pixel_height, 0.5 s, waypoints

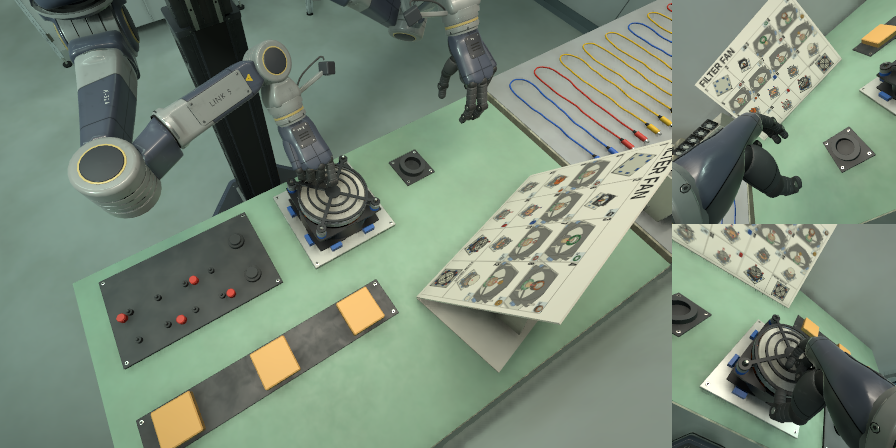R -34 606 439, 6 100 2, 53 -1 -85, 21, tips 16 22 107, 17 71 108, 7 45 63, -10 43 56, -22 42 51. L 248 534 568, 0 100 -1, -51 1 86, 62, tips 15 -8 124, 23 -85 125, 6 -85 125, -10 -40 66, -22 -39 60. Base. Camera 680, 0 88 47, 100 0 0

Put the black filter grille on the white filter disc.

R319176069500500500504t500497500i500502500m500500501r500500500l501500501 L454103146500500500500t500500500i500500500m500500500r500500500l500500499 B500500500
